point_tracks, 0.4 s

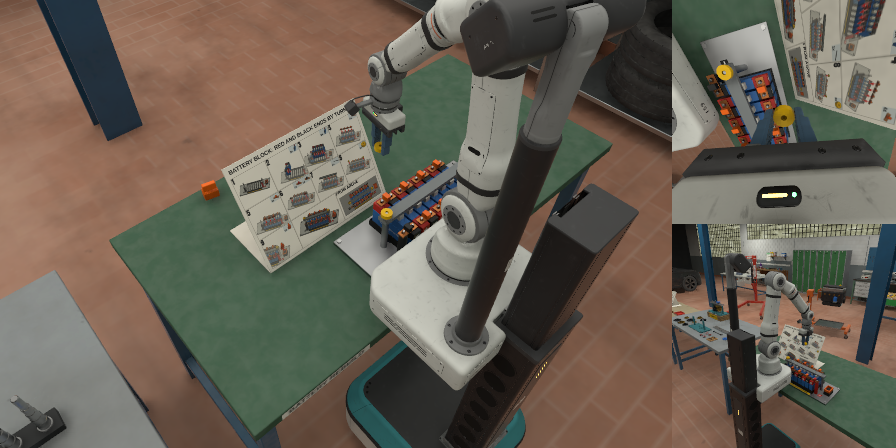R 111 -195 1300, 0 65 76, -53 -64 55, 29. Base. Camera 1117, -1 -65 -76
0: (383.2, 105.1, 1.209)
1: (385.5, 150.3, 1.287)
2: (374.1, 139.3, 1.314)
base: (0.000, 0.000, 0.000)

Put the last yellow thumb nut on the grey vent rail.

0: (435.1, 96.7, 1.250)
1: (434.1, 139.6, 1.331)
2: (423.3, 131.5, 1.352)
